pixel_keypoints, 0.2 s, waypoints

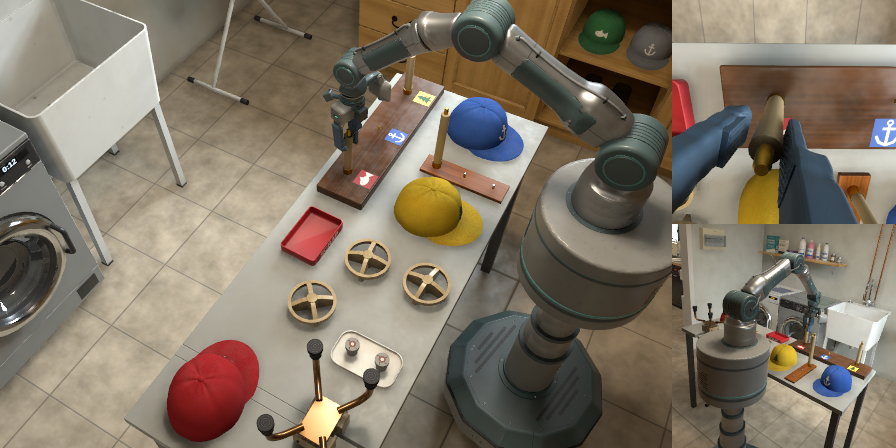R 44 -237 1770, 1 61 79, 72 -55 42, 32. Base. Camera 1422, 0 -61 -80

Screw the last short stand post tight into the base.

R514324500511376503517369497 B500500500
